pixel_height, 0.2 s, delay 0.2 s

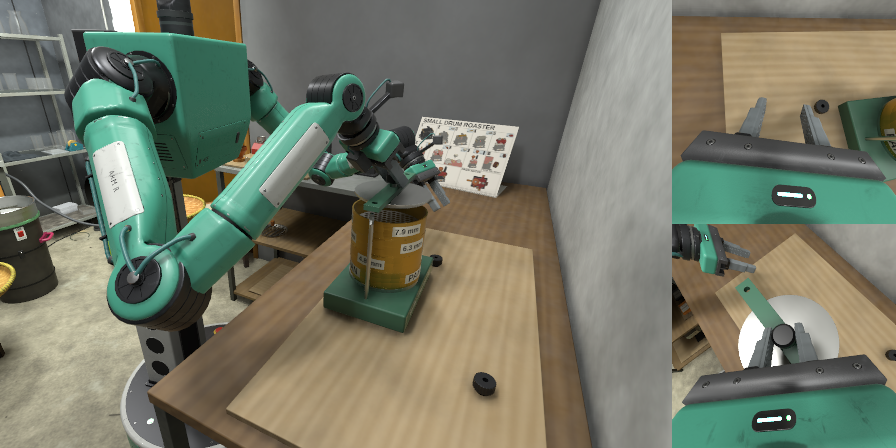R 119 194 660, 57 72 40, 57 0 -82, 29. L 289 329 886, 53 70 -47, -67 0 -75, 48. Base. Camera 467, 1 41 91, 100 -3 0

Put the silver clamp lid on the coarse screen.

R392178270500500500471 L439203138 B500500500
